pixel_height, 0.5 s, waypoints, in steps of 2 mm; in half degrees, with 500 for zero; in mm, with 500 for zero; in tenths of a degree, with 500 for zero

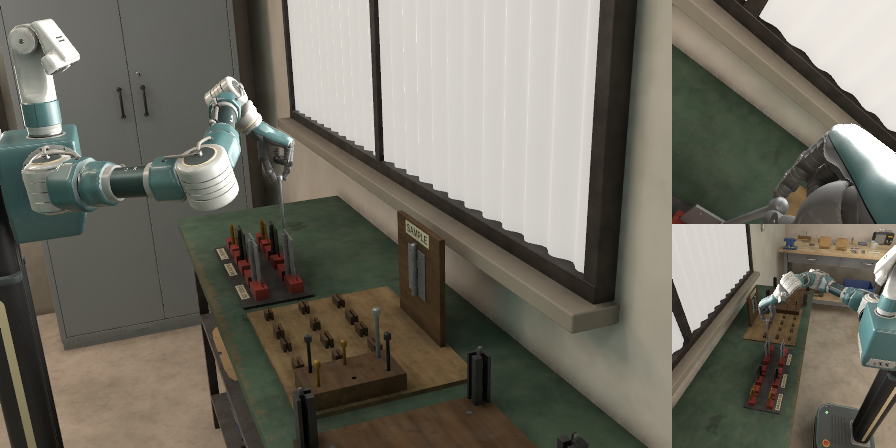R -159 432 1621, 1 100 0, 95 -1 32, 2, tips 15 35 124, 16 59 125, 7 45 62, -10 43 55, -22 42 51. Base. Camera 1490, -2 33 95, 100 6 0

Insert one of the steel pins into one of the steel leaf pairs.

R278177526500500500498t501514495i502486495m500500500r500500500l500500500 B500500500
